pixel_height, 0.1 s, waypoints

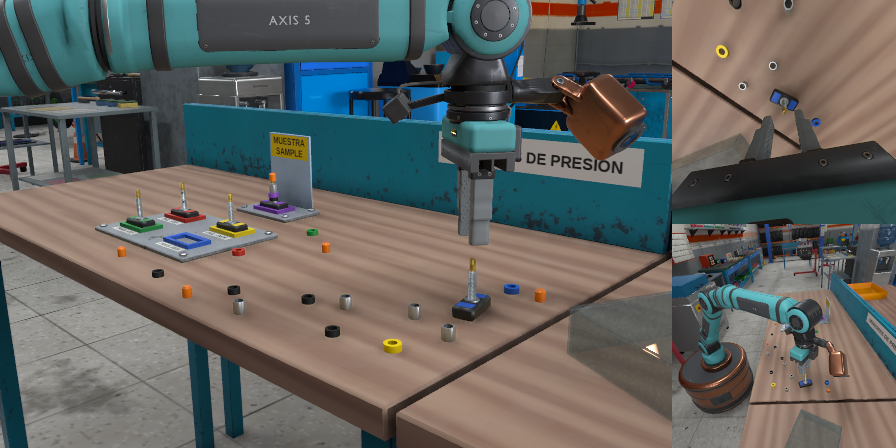R 146 198 734, 0 100 0, -11 0 99, 30. Camera 296, -1 25 97, 100 2 0

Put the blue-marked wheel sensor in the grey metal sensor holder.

R474236090500500500500
